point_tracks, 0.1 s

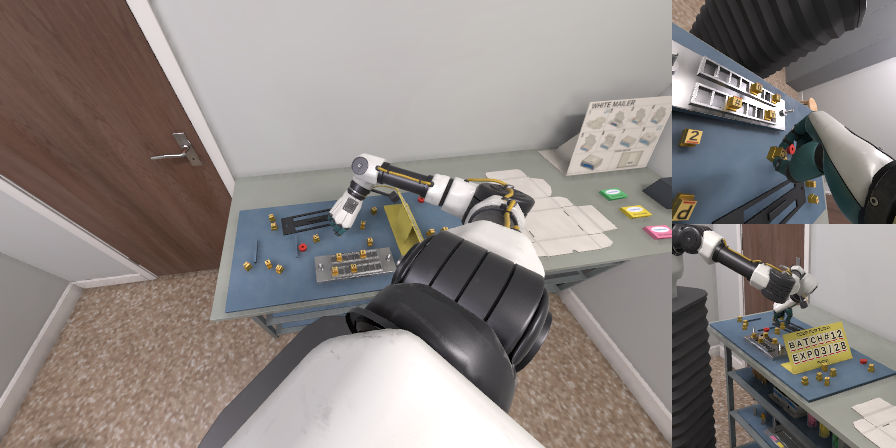R 10 17 744, -32 45 84, -39 74 -54, 3, tips 15 34 124, 16 60 125, 7 45 63, -10 43 55, -22 42 51. Base. Head -46 53. Camera 1548, 0 -60 -80
0: (351.7, 210.4, 0.643)
1: (339.3, 225.6, 0.750)
2: (336.7, 230.9, 0.737)
3: (0.015, 0.034, 0.124)
4: (0.016, 0.060, 0.125)
5: (0.007, 0.045, 0.063)
6: (-0.010, 0.043, 0.055)
7: (-0.022, 0.042, 0.051)
base: (0.000, 0.000, 0.000)
head: (-0.800, 0.921)

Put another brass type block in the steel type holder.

0: (362.2, 218.7, 0.624)
1: (346.0, 237.6, 0.721)
2: (345.9, 242.9, 0.709)
3: (0.016, 0.046, 0.120)
4: (0.018, 0.050, 0.121)
6: (-0.010, 0.043, 0.056)
7: (-0.021, 0.041, 0.051)
